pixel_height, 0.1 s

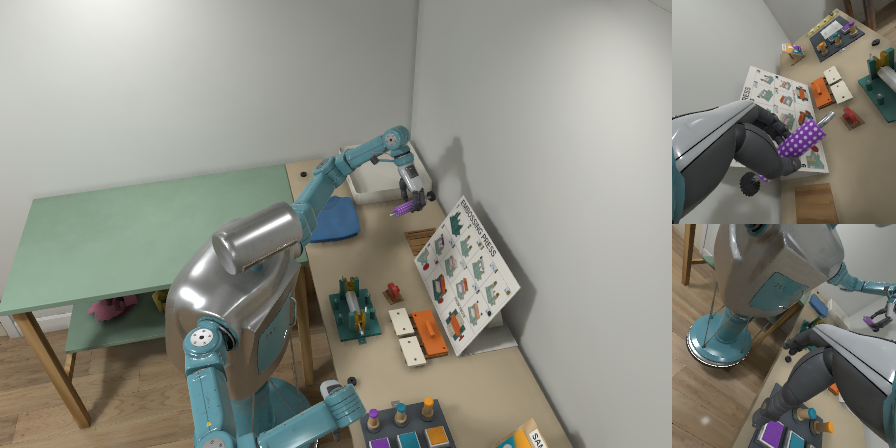R -46 1246 758, 1 100 0, -20 0 98, 96, tips 15 -12 123, 24 106 124, 7 106 126. L 204 1169 1454, -1 100 0, -56 -1 83, 27, tips 15 -26 124, 23 -67 125, 7 -68 125. Base. Camera 1423, -2 65 76, 100 3 0

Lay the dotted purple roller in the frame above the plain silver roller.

R331413177t500500500i500501500m500500500 L409204255500500500485t502475492i498513496m499513495 B496498514
